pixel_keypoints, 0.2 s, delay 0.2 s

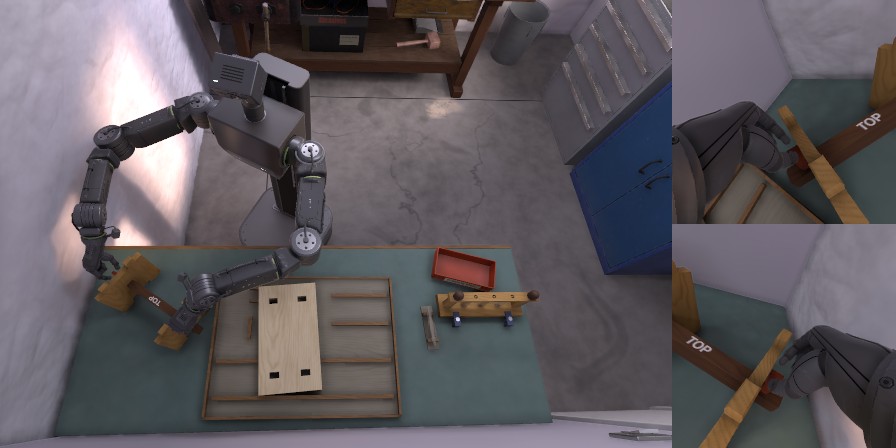R -704 151 1144, 21 55 81, -46 78 -42, 14, tips 13 21 105, 13 57 105, 5 37 63, -8 34 56, -17 32 50. L -463 286 1088, -29 28 91, 56 -72 40, 5, tips 13 -26 105, 13 -52 105, 5 -36 63, -8 -34 56, -18 -33 50. Base. Camera 1306, 5 -43 -90

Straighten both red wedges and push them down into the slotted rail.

R251546514285565514274581512t500500500i500500500m499500500r500499500l500500500 L342640508349639506344645509t500501500i500499501m500500500r500500500l501500500 B500500500
